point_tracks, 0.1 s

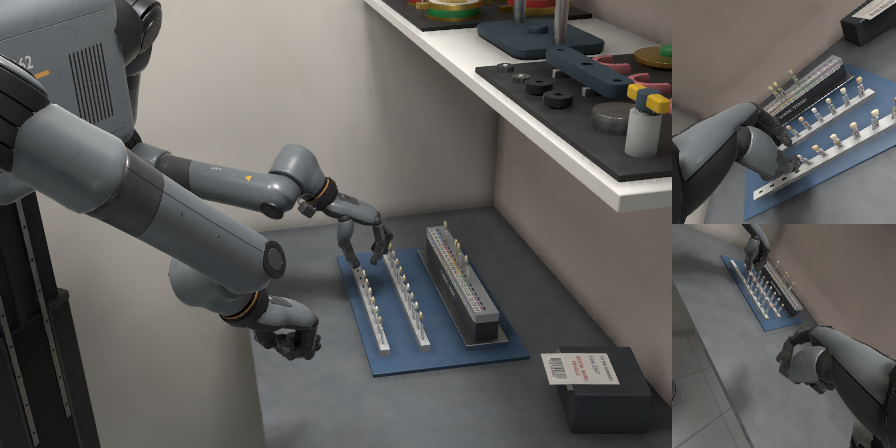R -70 194 1078, 4 90 44, 78 -30 54, 0, tips 36 77 95, 30 110 121, 6 41 65, -13 37 59. L 51 63 1468, 11 89 45, -97 19 -13, 24, tips 23 -30 124, 25 -64 125, 6 -76 125, -15 -76 121. Base. Camera 804, -4 -90 -44
0: (277.3, 289.4, 1.026)
1: (277.9, 367.8, 1.073)
2: (289.8, 361.9, 1.083)
3: (0.036, 0.077, 0.095)
4: (0.030, 0.110, 0.121)
5: (0.006, 0.041, 0.065)
6: (-0.013, 0.037, 0.059)
10: (355.9, 199.0, 1.414)
11: (351.0, 259.2, 1.465)
12: (373.7, 254.7, 1.471)
13: (0.023, -0.030, 0.124)
14: (0.025, -0.064, 0.125)
15: (0.006, -0.076, 0.125)
16: (-0.015, -0.076, 0.121)
base: (0.000, 0.000, 0.000)

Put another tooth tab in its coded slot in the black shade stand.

4: (0.029, 0.110, 0.121)
5: (0.006, 0.040, 0.065)
10: (356.2, 200.2, 1.415)
11: (351.2, 260.4, 1.466)
12: (373.9, 255.8, 1.472)
13: (0.023, -0.029, 0.124)
15: (0.006, -0.075, 0.125)
16: (-0.016, -0.076, 0.121)
